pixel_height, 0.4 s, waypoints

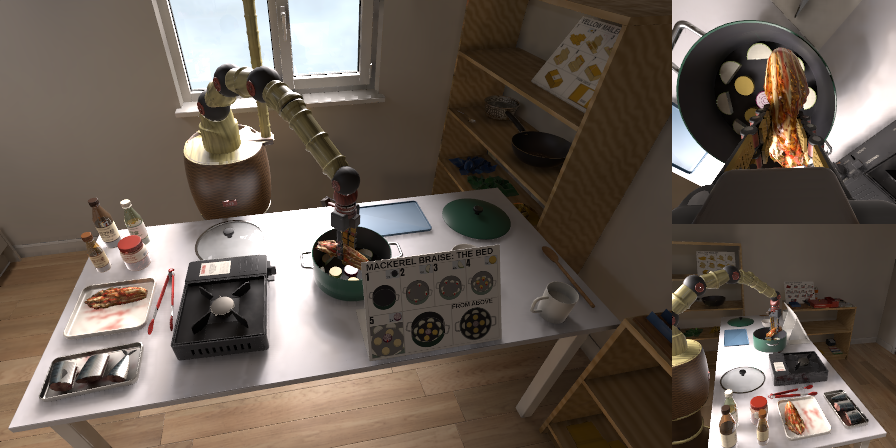R 23 872 926, 0 100 0, -60 0 -80, 33. Base. Camera 1022, 0 63 77, 100 1 0

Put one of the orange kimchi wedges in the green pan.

R345263084499500500497 B500500500
